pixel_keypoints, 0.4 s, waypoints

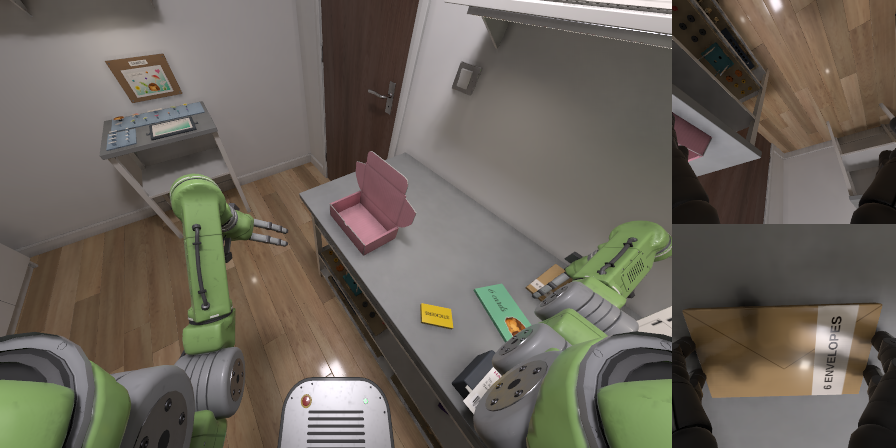R 694 200 704, -1 64 77, -87 38 -32, 126, tips 18 -89 136, 18 88 137, -18 88 137, -18 -89 137. L -245 42 635, 0 34 94, -100 0 0, 126, tips 19 99 128, 18 -103 129, -18 -101 129, -18 103 129. Base. Head 0 50. Camera 675, 0 -64 -77

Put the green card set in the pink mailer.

R764552428743565438713599445t500513505i500477509m500477509r500523509 L395499500388520500439520500t500502499i500501500m500499499r500499500 B500500500
